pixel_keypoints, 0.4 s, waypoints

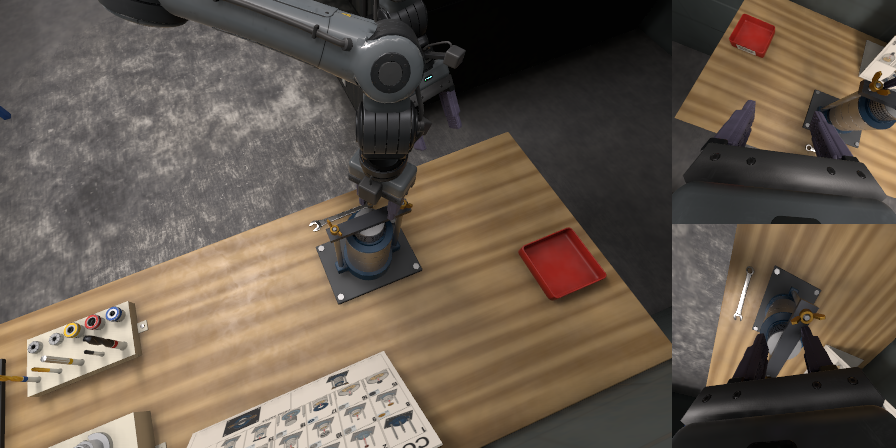R 78 -37 649, 7 42 90, 84 47 -28, 48. L 196 -178 704, 41 80 44, -83 52 -18, 77. Base. Camera 821, -7 -42 -90

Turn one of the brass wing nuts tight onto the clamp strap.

R551379529 L580272500 B500500500
